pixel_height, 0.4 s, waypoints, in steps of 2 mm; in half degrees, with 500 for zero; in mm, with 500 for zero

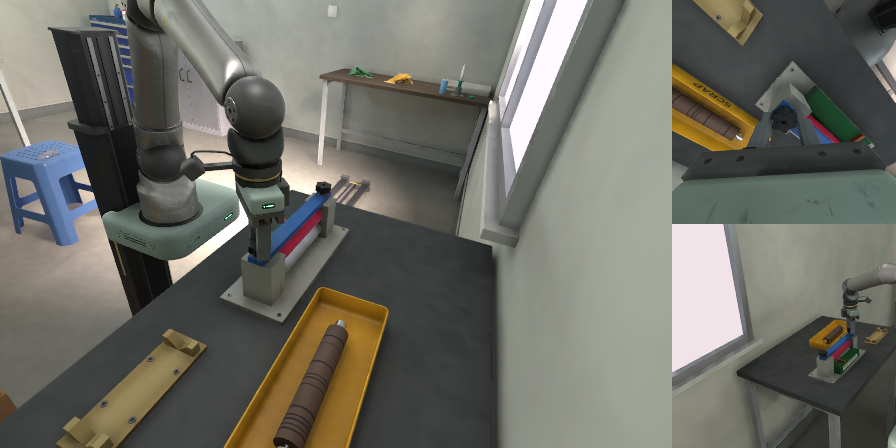R -94 342 458, 0 100 0, -43 0 90, 35. Camera 1270, 5 53 85, 100 -10 0

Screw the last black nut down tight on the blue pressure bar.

R259245464500591500490
